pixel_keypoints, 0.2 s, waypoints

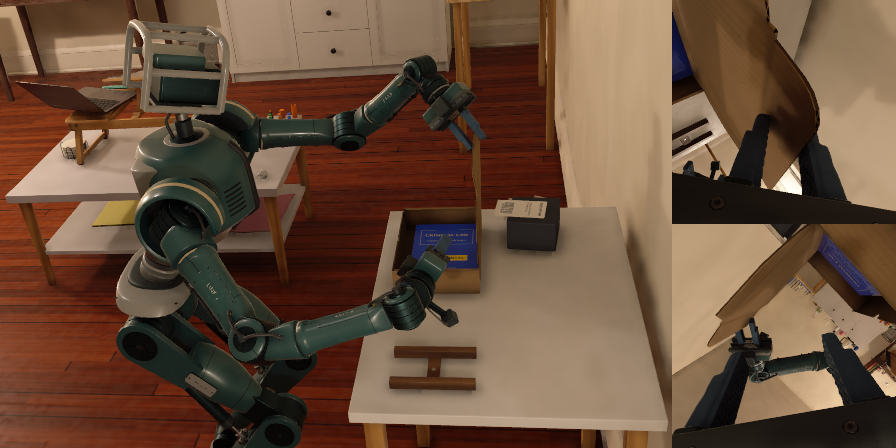R 196 58 1645, 36 -43 83, -42 72 56, 62. L 303 -184 1838, 55 78 -30, 60 -62 -50, 25. Base. Camera 1068, -12 -86 -50

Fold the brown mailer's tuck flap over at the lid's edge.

R581589500609522500589564500 L597328508639369504629388503 B500500500
